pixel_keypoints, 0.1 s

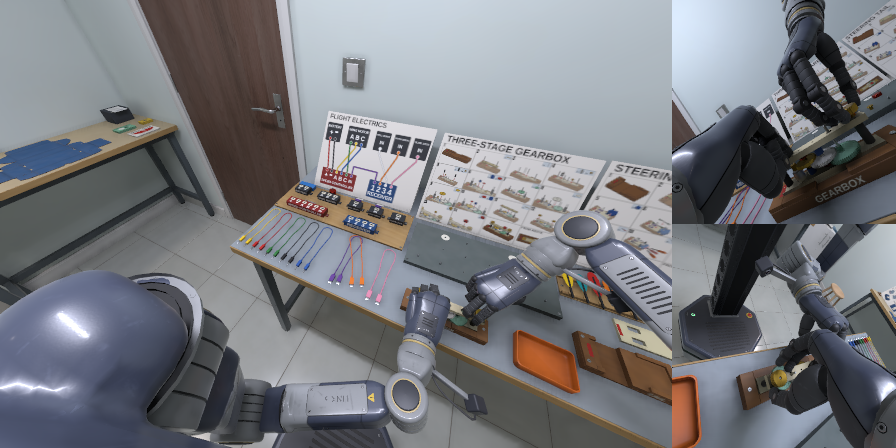R 325 199 496, 0 71 71, -95 23 -23, 30, tips 15 24 125, 24 69 126, 6 69 126, -10 40 66, -22 40 59. L 232 178 534, 35 -3 94, -28 95 14, 0, tips 21 -44 80, 17 -47 124, 6 -43 74, -10 -40 66, -22 -38 60. Base. Camera 573, 0 -71 -70

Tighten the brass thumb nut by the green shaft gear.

R674591502651626502637637501t500500500i500500500m500500500r500500500l501500501 L598643513593616511596606512t501499501i502511495m500500501r500500500l500500501 B500500500
